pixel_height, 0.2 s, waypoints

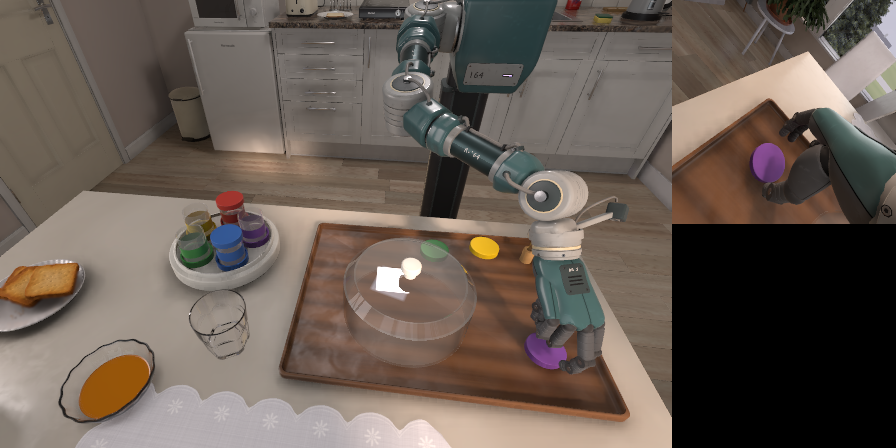R 327 479 304, -2 100 0, 15 0 -99, 68, tips 15 5 124, 24 88 125, 6 88 125, -10 41 66, -21 39 60. Base. Camera 529, -1 63 77, 100 2 0

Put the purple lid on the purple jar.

R549342035500500500499t500500500i500499500m500500500r500500500l500500500 B500499500
